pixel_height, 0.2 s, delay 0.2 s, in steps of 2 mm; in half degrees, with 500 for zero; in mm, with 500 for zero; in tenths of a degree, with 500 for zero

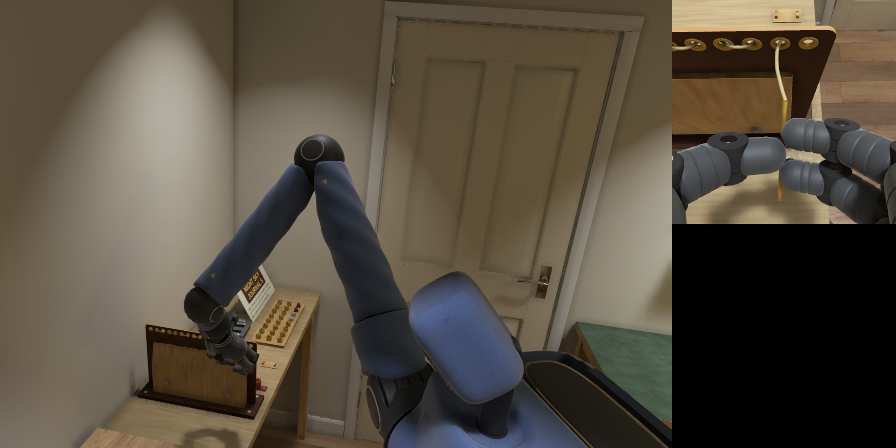R -223 868 1199, 10 83 54, 97 4 -25, 0, tips 0 -10 158, 15 8 159, -15 8 160. Base. Camera 1073, 2 33 94, 100 -7 0

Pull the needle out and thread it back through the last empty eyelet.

R225368124477538518500t500501499i500499499m500499499 B500500500
